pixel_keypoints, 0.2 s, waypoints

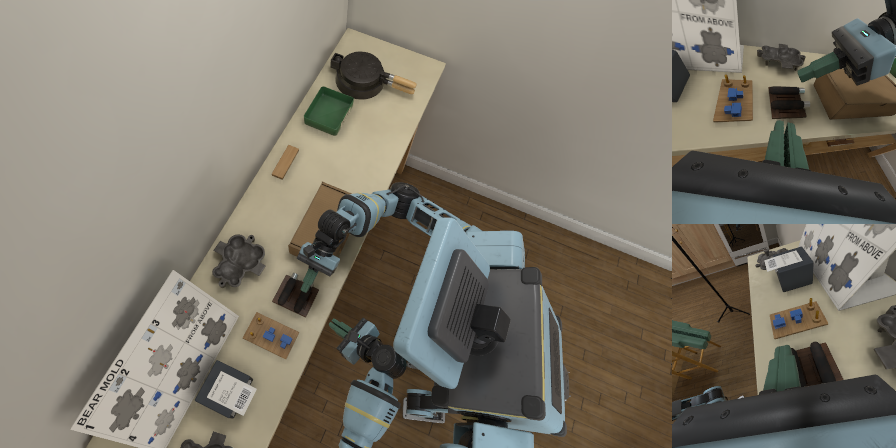R -89 186 1310, -41 88 25, -88 -45 16, 0. L -3 287 1265, -66 -29 69, 66 -67 34, 3. Base. Camera 1399, 4 -42 -91

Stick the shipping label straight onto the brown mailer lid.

R485540500 L521692493496655496487666491 B500500500
